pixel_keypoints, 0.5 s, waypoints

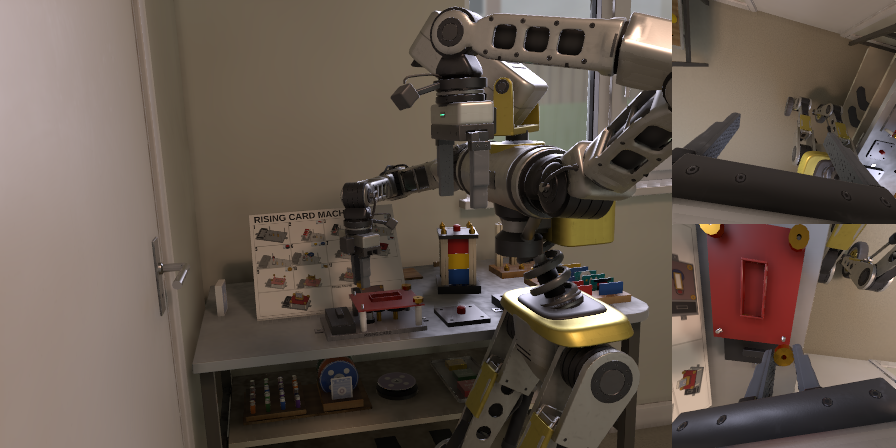R 62 137 1357, 7 98 19, 49 13 -86, 24. L 172 -43 773, 5 98 19, -15 -18 97, 110. Base. Camera 1293, -6 -98 -19

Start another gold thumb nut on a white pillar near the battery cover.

R522532504522602496528605513 L622319500607444500642462500 B501500500
